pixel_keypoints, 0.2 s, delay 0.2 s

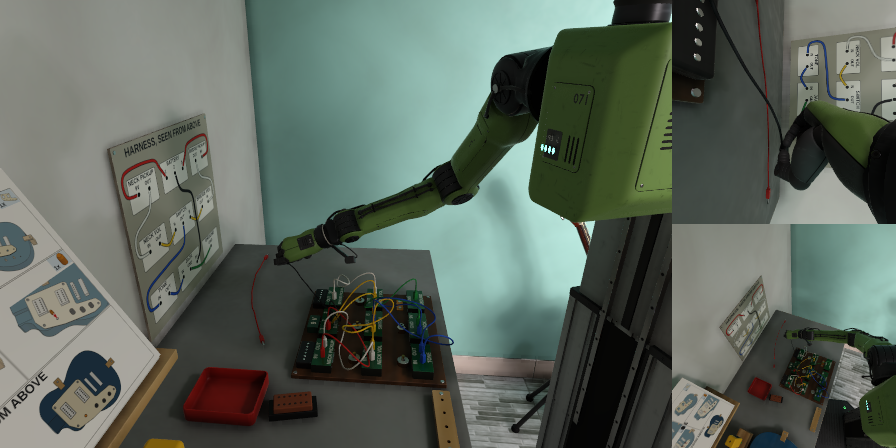R -142 105 1197, -47 37 80, -82 14 -55, 0, tips 17 35 106, 19 55 108, 7 43 67, -10 41 59. Base. Camera 1412, -2 -92 -38

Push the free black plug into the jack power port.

R466509432454534439443537435t501511494i502490494m500501496r500501498
